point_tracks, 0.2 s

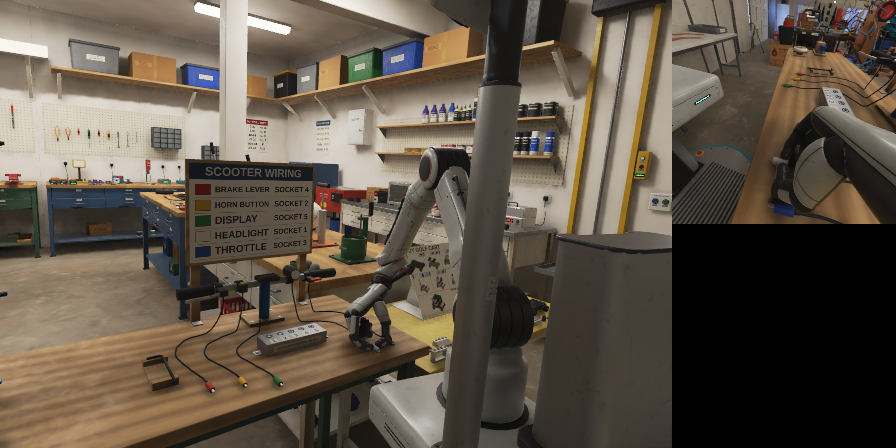R 105 358 1112, 17 95 -27, -91 5 -40, 0, tips 24 49 154, 27 76 156, 9 62 98, -14 57 88, -30 56 79. Camera 522, 5 -99 -16
0: (364.4, 307.0, 1.145)
1: (375.5, 349.2, 1.116)
2: (369.3, 350.5, 1.108)
3: (0.024, 0.049, 0.154)
4: (0.027, 0.076, 0.156)
5: (0.009, 0.062, 0.098)
6: (-0.014, 0.057, 0.088)
7: (-0.030, 0.056, 0.079)

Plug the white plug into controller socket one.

0: (364.4, 307.1, 1.145)
1: (375.5, 349.3, 1.116)
2: (369.3, 350.5, 1.108)
3: (0.025, 0.052, 0.153)
4: (0.027, 0.072, 0.154)
5: (0.009, 0.062, 0.094)
6: (-0.014, 0.058, 0.084)
7: (-0.029, 0.057, 0.076)
